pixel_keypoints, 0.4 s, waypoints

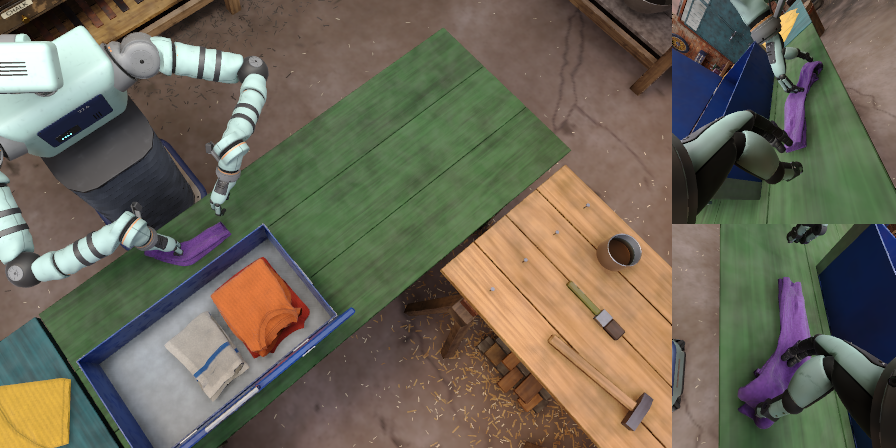R -498 67 1483, -39 23 89, 91 26 33, 64, tips 13 0 105, 17 77 105, 3 78 105. L -322 -60 1478, -2 31 95, 38 -88 29, 24, tips 13 -21 104, 18 -58 106, 3 -58 105. Base. Camera 1470, 2 -31 -95

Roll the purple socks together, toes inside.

R328519501318531507336536498t500517500i500480500m500481500 L379444500390459499385475501t500500500i500500500m500500500 B500500500
